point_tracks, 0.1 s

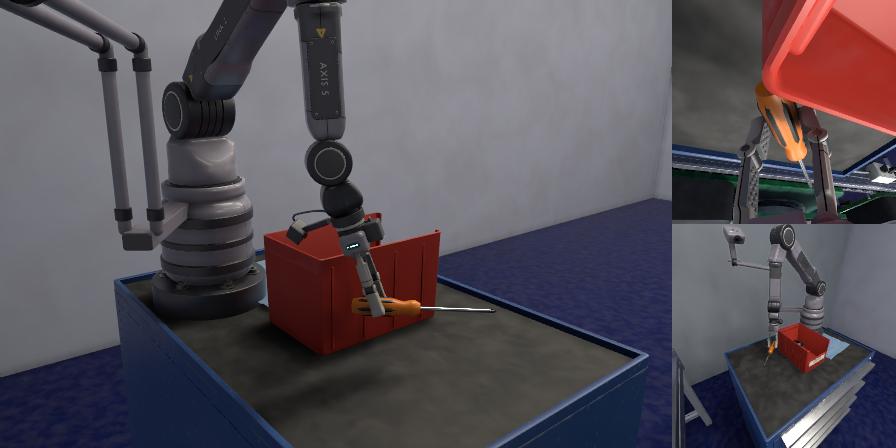R 56 102 771, 33 92 22, 17 -28 94, 25. Camera 404, -1 -97 -26
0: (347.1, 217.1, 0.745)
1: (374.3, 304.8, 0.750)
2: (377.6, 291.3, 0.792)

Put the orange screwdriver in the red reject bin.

0: (348.7, 198.9, 0.750)
1: (376.4, 284.2, 0.758)
2: (380.2, 278.9, 0.776)
